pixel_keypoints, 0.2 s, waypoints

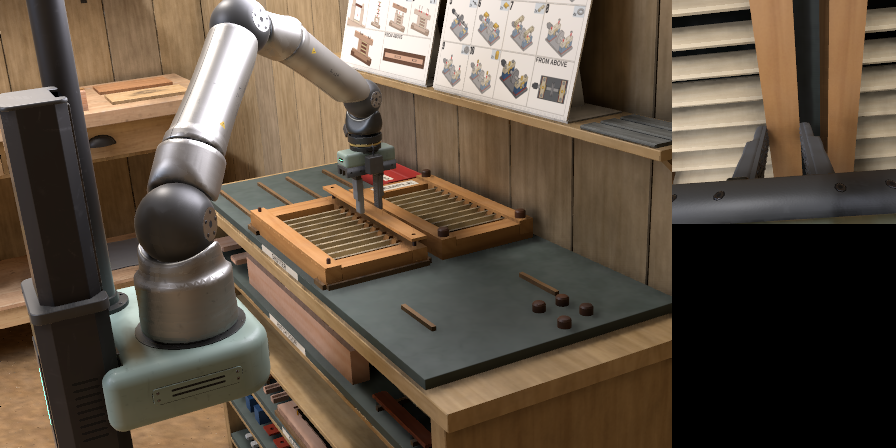R 69 -39 1794, 8 94 33, 91 -20 37, 31. Base. Camera 640, -8 -94 -33

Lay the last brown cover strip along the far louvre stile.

R528398503524484504541478502 B500500500
